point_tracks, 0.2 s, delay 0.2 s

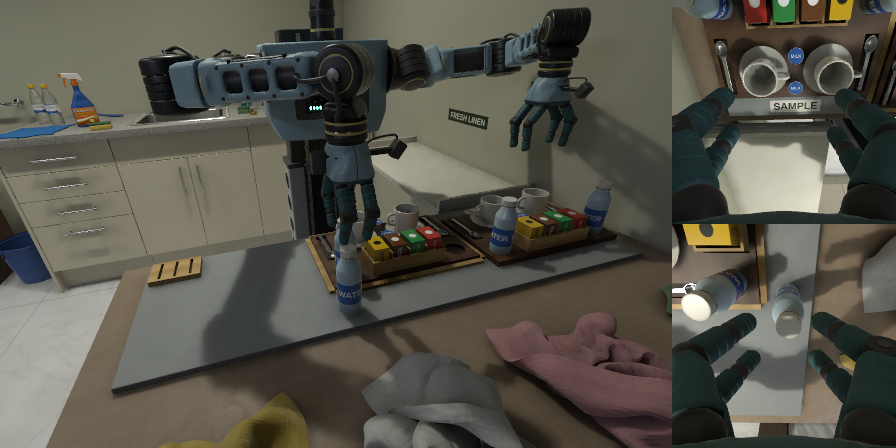R 20 1 534, 4 89 46, 30 43 -85, 43, tips 18 -29 131, 19 30 131, -19 30 131, -19 -30 131. L 456 -188 762, 4 89 45, -97 15 -21, 79, tips 19 48 131, 19 -47 132, -19 -48 131, -19 48 131. Base. Camera 420, -4 -89 -45
0: (345.7, 148.9, 0.479)
1: (341.5, 215.8, 0.561)
2: (354.9, 233.0, 0.507)
3: (0.018, -0.029, 0.131)
4: (0.019, 0.030, 0.131)
5: (-0.019, 0.030, 0.131)
6: (-0.019, -0.030, 0.131)
10: (550.5, 82.3, 0.708)
11: (518.7, 142.0, 0.752)
12: (555.8, 137.5, 0.772)
13: (0.019, 0.048, 0.131)
14: (0.019, -0.047, 0.132)
15: (-0.019, -0.048, 0.131)
16: (-0.019, 0.048, 0.131)
base: (0.000, 0.000, 0.000)

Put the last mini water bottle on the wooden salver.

0: (345.2, 157.8, 0.480)
1: (340.6, 223.4, 0.562)
2: (354.2, 241.6, 0.507)
3: (0.018, -0.030, 0.131)
6: (-0.019, -0.030, 0.132)
13: (0.019, 0.048, 0.132)
14: (0.019, -0.047, 0.131)
